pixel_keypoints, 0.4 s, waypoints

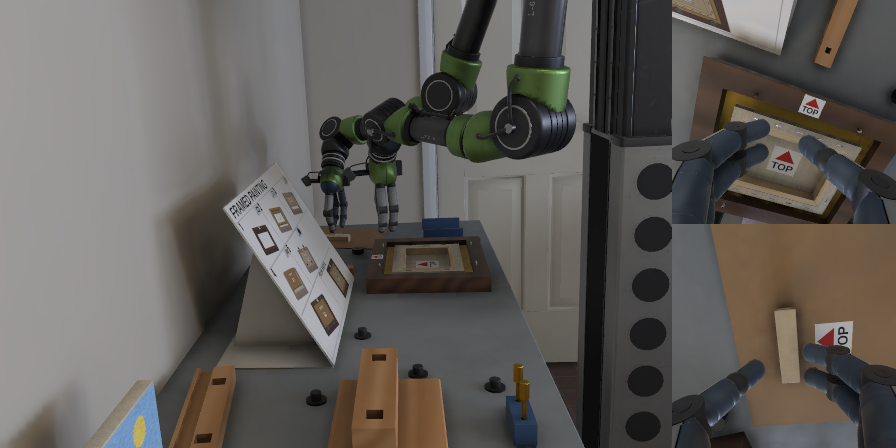R -2 0 1742, 6 97 24, 29 -25 92, 32, tips 0 -25 145, 12 24 147, -12 24 146. L 105 -3 1445, 6 97 25, -13 -24 96, 24, tips 0 21 145, 12 -20 147, -12 -20 146. Base. Camera 476, -6 -97 -24

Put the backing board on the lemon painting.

R494445506494515507500508507t500501500i500499500m500499500 L545415500545492502549500498t500500500i500500500m500500501 B500500500
